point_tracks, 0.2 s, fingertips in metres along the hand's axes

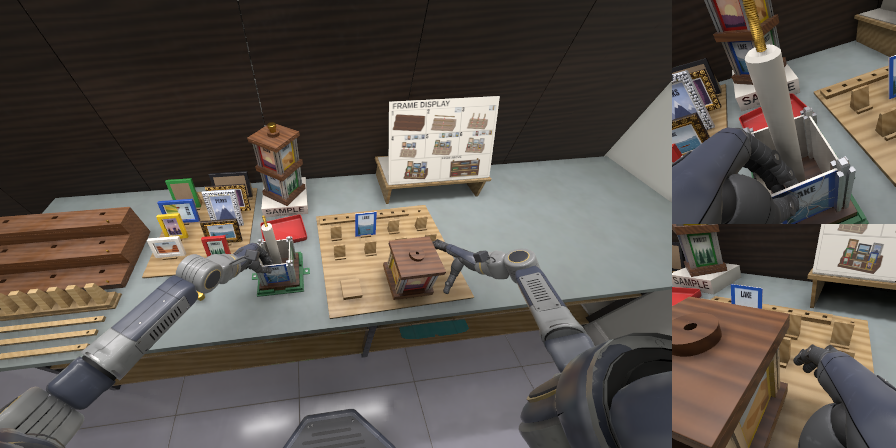R 303 141 811, -57 61 55, -15 -74 65, 96, tips 15 -31 112, 21 124 112, 4 125 113, -13 125 109, -29 121 88. L -199 129 767, 42 56 72, 13 74 -66, 0, tips 15 -41 124, 23 -54 125, 6 -54 126, -10 -41 59, -21 -40 53. Base. Head -7 48. Camera 778, 0 -66 -75
0: (465.3, 246.8, 0.745)
1: (440.3, 285.0, 0.773)
2: (425.4, 253.1, 0.849)
3 thumb: (0.015, -0.031, 0.112)
4 index: (0.021, 0.124, 0.112)
5 middle: (0.004, 0.125, 0.113)
6 ring: (-0.013, 0.125, 0.109)
7 little: (-0.029, 0.121, 0.088)
10: (239.2, 246.9, 0.681)
11: (267.0, 270.0, 0.761)
12: (267.3, 264.1, 0.774)
13 thumb: (0.015, -0.041, 0.124)
14 index: (0.023, -0.054, 0.125)
15 middle: (0.006, -0.054, 0.126)
16 ring: (-0.010, -0.041, 0.059)
17 little: (-0.021, -0.040, 0.053)
base: (0.000, 0.000, 0.000)
head: (-0.121, 0.845)

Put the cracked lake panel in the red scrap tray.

0: (465.2, 246.8, 0.745)
1: (440.3, 285.0, 0.774)
2: (425.4, 253.0, 0.849)
4 index: (0.021, 0.125, 0.112)
6 ring: (-0.013, 0.125, 0.110)
7 little: (-0.029, 0.120, 0.088)
10: (239.1, 246.7, 0.681)
11: (266.9, 269.8, 0.761)
12: (267.1, 264.0, 0.774)
13 thumb: (0.017, -0.057, 0.118)
14 index: (0.022, -0.047, 0.123)
15 middle: (0.006, -0.045, 0.121)
16 ring: (-0.010, -0.041, 0.057)
